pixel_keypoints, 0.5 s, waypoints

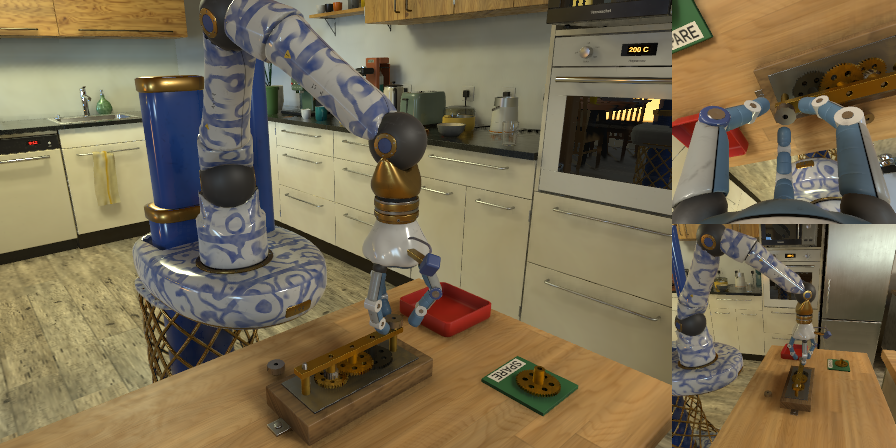R 84 133 712, 2 95 32, -99 -3 15, 39, tips 0 -27 146, 24 14 147, -24 14 147. Base. Camera 1288, -2 -95 -31

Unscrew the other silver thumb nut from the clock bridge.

R559520501573637502543635499t500508500i493495499m507496499 B500500500
